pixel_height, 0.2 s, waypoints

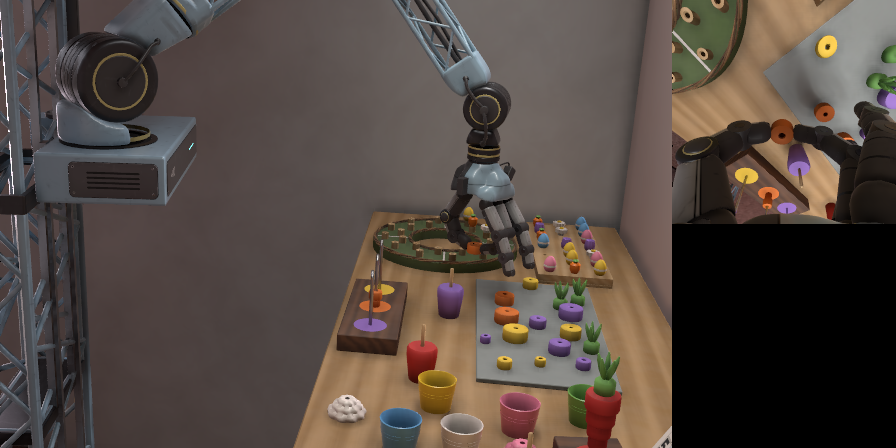R 287 543 1641, 1 100 0, 69 0 -73, 25, tips 0 -27 158, 30 99 174, 0 20 160, -30 99 175. Base. Camera 636, 1 29 96, 100 -3 0

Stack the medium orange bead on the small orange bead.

R454245111500499501485t500505498i500495502m500493497r500498501 B501500500
